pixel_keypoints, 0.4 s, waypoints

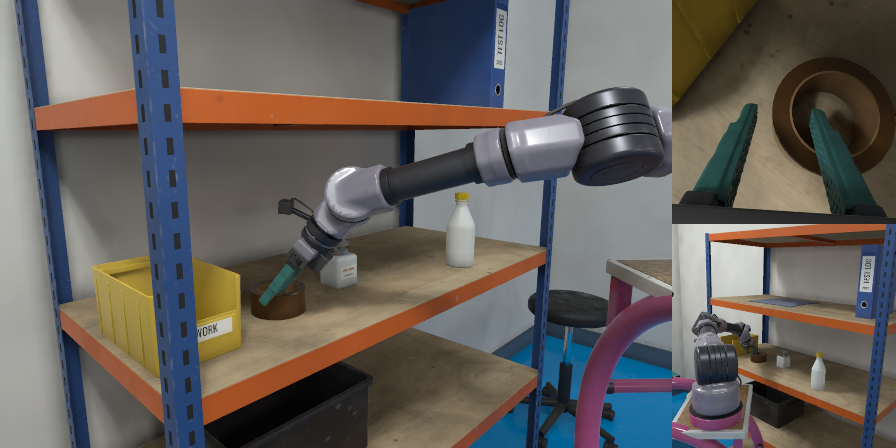R -118 130 890, -59 72 35, 33 -18 93, 46. Camera 339, -1 -98 -18

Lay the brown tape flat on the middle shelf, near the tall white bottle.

R465550511420624510437607510
